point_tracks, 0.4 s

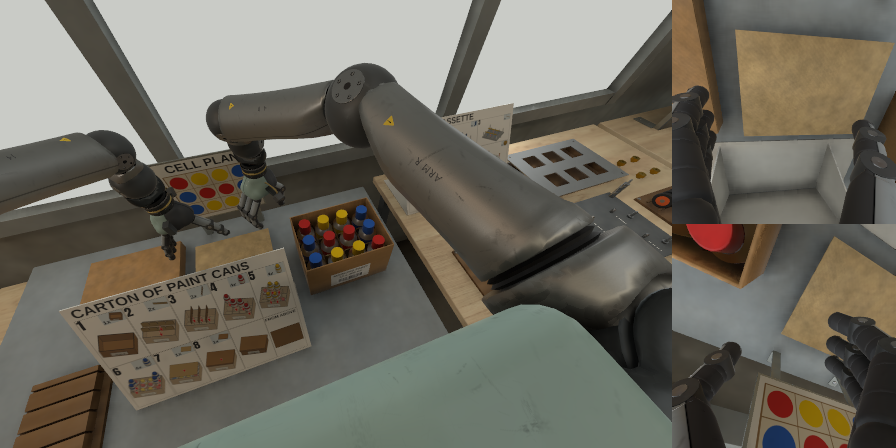R -199 -39 736, -1 61 79, -65 60 -47, 80, tips 0 -50 145, 23 48 146, 0 48 147, -23 47 147. L -384 45 702, 12 58 81, 94 -33 10, 126, tips 0 75 145, 23 -74 147, 0 -73 147, -23 -75 147. Base. Camera 733, 0 -61 -79
0: (257.0, 178.4, 0.641)
1: (279.7, 199.9, 0.759)
2: (253.1, 219.7, 0.712)
3: (0.000, -0.050, 0.145)
4: (0.023, 0.048, 0.146)
5: (0.000, 0.048, 0.147)
6: (-0.023, 0.047, 0.147)
10: (168.8, 212.6, 0.605)
11: (222.7, 230.3, 0.709)
12: (170.5, 247.9, 0.695)
13: (0.000, 0.075, 0.145)
14: (0.023, -0.074, 0.147)
15: (0.000, -0.073, 0.147)
16: (-0.023, -0.075, 0.147)
base: (0.000, 0.000, 0.000)

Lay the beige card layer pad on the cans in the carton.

0: (260.1, 187.8, 0.667)
1: (281.5, 207.2, 0.786)
2: (256.1, 226.7, 0.739)
6: (-0.023, 0.048, 0.147)
10: (175.9, 221.3, 0.632)
11: (226.9, 237.1, 0.736)
12: (176.7, 254.2, 0.722)
13: (0.000, 0.076, 0.145)
15: (0.000, -0.074, 0.147)
16: (-0.023, -0.074, 0.147)
